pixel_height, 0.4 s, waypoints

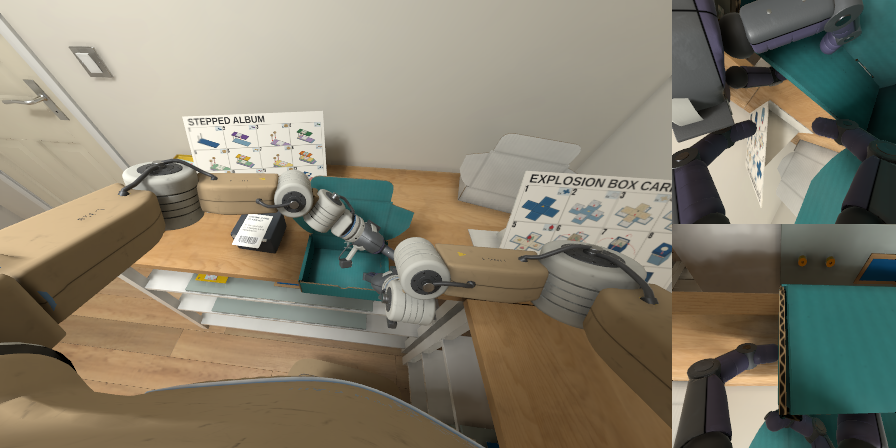R 128 557 280, 3 80 60, -99 -4 10, 5, tips 0 -11 129, 0 10 130. L 158 478 286, 78 62 -10, -32 53 79, 52, tips 0 35 133, 0 -34 133. Base. Head 12 50. Camera 574, 0 77 64, 100 0 0

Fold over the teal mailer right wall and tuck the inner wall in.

R382275016500500500495t500504498i500494497 L396261079500500500501t500500500i500500501 B500500500
